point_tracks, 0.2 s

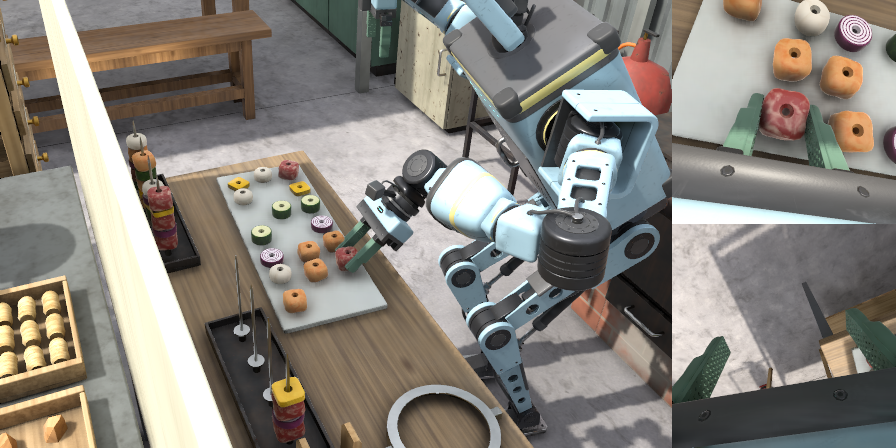R 95 -417 1606, -2 81 59, 20 58 -79, 110. L 22 61 1285, -68 71 20, -37 -56 74, 38. Base. Camera 848, 2 -81 -59
0: (379.6, -12.4, 1.535)
1: (369.9, 30.0, 1.658)
2: (383.6, 51.6, 1.555)
10: (392.6, 209.3, 1.261)
11: (341.1, 246.8, 1.307)
12: (353.2, 265.8, 1.264)
base: (0.000, 0.000, 0.000)

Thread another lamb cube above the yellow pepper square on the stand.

0: (379.7, -12.4, 1.535)
1: (369.9, 29.9, 1.658)
2: (383.7, 51.5, 1.555)
10: (394.1, 194.9, 1.236)
11: (341.7, 234.0, 1.281)
12: (353.8, 252.4, 1.239)
